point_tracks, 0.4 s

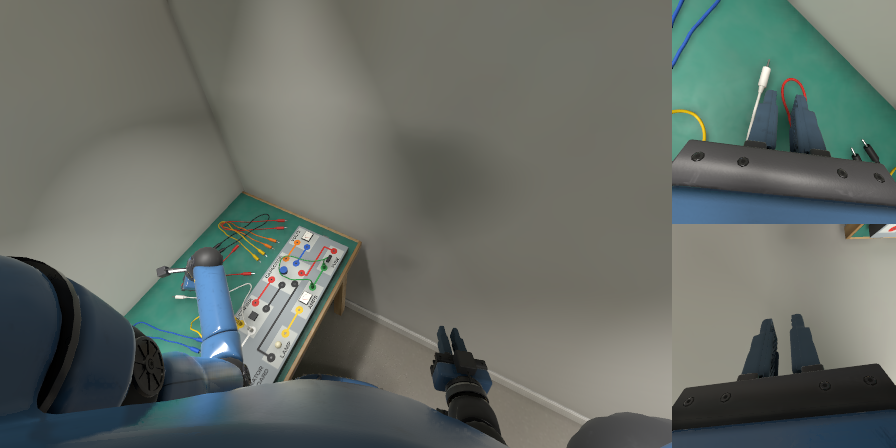R 253 251 611, 14 -43 89, -99 -13 9, 18. L -483 191 879, -61 41 68, -7 -88 47, 18. Base. Camera 900, 0 -57 -82
0: (461.9, 385.4, 0.504)
1: (455.8, 335.6, 0.610)
2: (438.3, 332.8, 0.613)
10: (196.1, 271.0, 0.797)
11: (187.5, 276.1, 0.888)
12: (185.2, 287.7, 0.870)
base: (0.000, 0.000, 0.000)

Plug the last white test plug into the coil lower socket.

0: (462.0, 385.6, 0.504)
1: (455.9, 335.7, 0.610)
2: (438.4, 332.9, 0.613)
10: (192.6, 281.6, 0.807)
11: (184.5, 286.5, 0.896)
12: (180.2, 297.8, 0.874)
